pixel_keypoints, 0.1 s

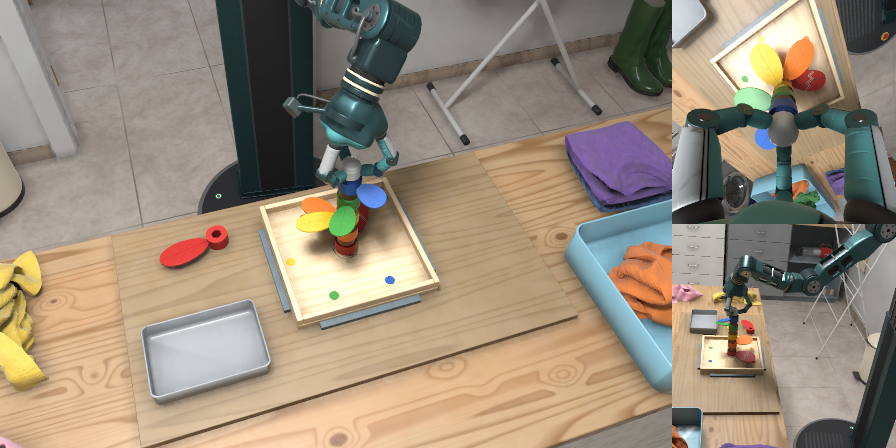R 23 -83 996, -2 61 79, 66 -59 48, 28, tips 0 -23 136, 18 11 136, -19 11 136. Camera 966, 3 -62 -78

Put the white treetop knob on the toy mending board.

R518336499512432500516410498t500508496i491494494m509495494
